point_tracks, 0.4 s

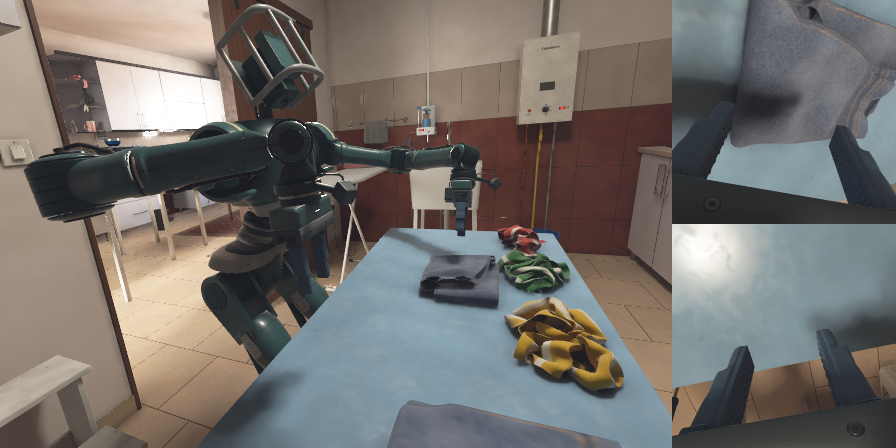R -34 84 521, 15 96 22, -39 27 -88, 49. L 334 14 891, -11 98 -17, -39 -20 -90, 75. Base. Camera 1172, -8 -96 -25
0: (300.0, 201.8, 0.494)
1: (323.0, 268.1, 0.552)
2: (302.9, 286.3, 0.491)
10: (461.9, 185.3, 0.911)
11: (458.6, 224.9, 0.849)
12: (460.5, 231.4, 0.934)
base: (0.000, 0.000, 0.000)

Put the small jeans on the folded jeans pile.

10: (462.4, 193.6, 0.883)
11: (459.5, 239.3, 0.840)
12: (461.5, 238.3, 0.927)
